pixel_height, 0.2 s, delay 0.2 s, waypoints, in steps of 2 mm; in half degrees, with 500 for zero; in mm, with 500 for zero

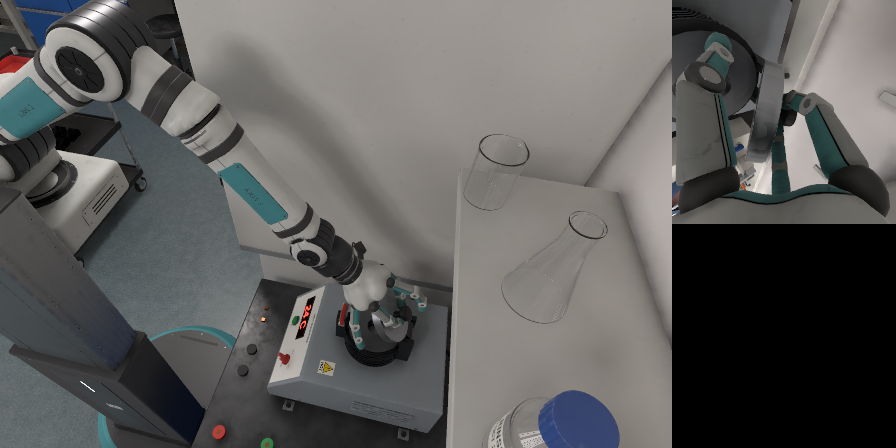R 146 730 392, 70 70 -16, 42 -58 -70, 90, tips 0 -91 146, 11 -13 147, 29 40 147, -18 7 149, -103 -33 136. Camera 1856, 2 76 65, 100 -2 0

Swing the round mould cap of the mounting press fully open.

R399310563500500502485t500534505i514501500m500500500r498514500l529509513
